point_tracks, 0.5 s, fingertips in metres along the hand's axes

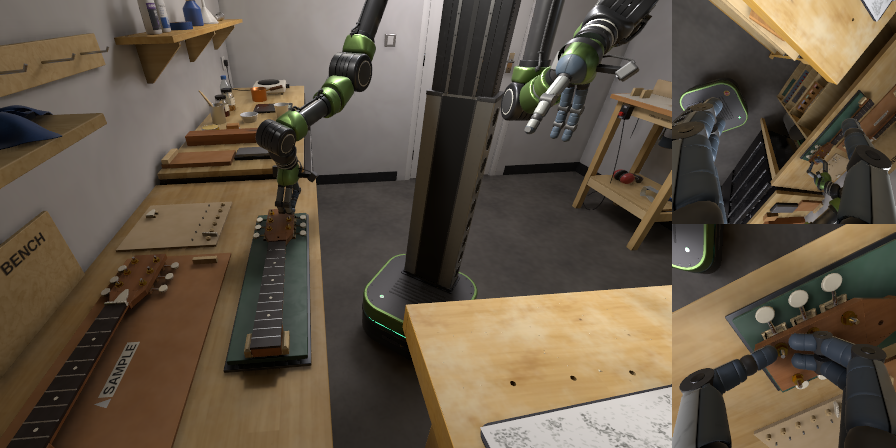R -132 -37 963, -1 90 43, -24 41 -88, 12, tips 0 -15 129, 12 13 130, -12 14 131. L 406 -181 630, -22 89 40, -78 8 -62, 126, tips 0 75 145, 12 -74 147, -12 -74 147. Base. Camera 557, -2 -83 -56
0: (287.8, 170.5, 0.911)
1: (291.7, 208.3, 0.977)
2: (287.7, 212.4, 0.949)
3 thumb: (0.000, -0.015, 0.129)
4 index: (0.012, 0.013, 0.130)
5 middle: (-0.012, 0.014, 0.131)
10: (579.4, 60.3, 0.582)
11: (531.4, 124.7, 0.585)
12: (560.9, 131.9, 0.675)
13 thumb: (0.000, 0.075, 0.145)
14 index: (0.012, -0.074, 0.147)
15 middle: (-0.012, -0.074, 0.147)
base: (0.000, 0.000, 0.000)

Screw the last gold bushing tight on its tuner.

0: (280.8, 170.6, 0.911)
1: (285.7, 208.2, 0.978)
2: (294.4, 209.4, 0.962)
5 middle: (-0.012, 0.015, 0.131)
